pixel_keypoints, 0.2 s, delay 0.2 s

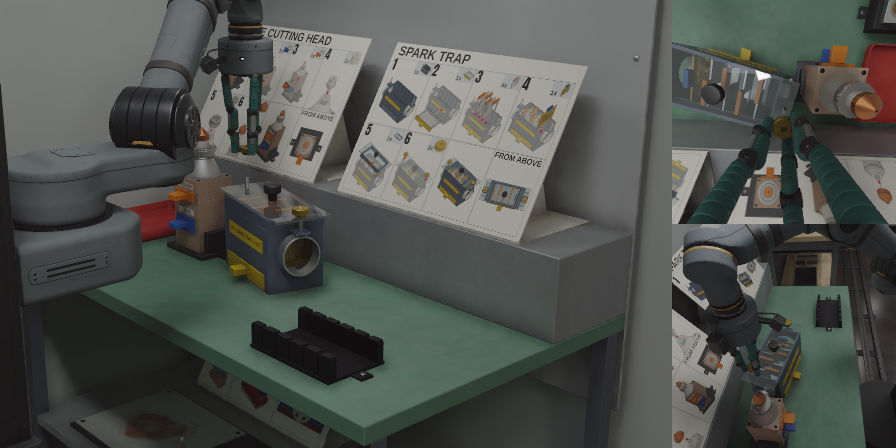R -167 -147 1910, -1 96 29, -100 -3 4, 27. Camera 625, 1 -96 -29

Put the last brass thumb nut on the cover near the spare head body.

R410291501416386501405386501
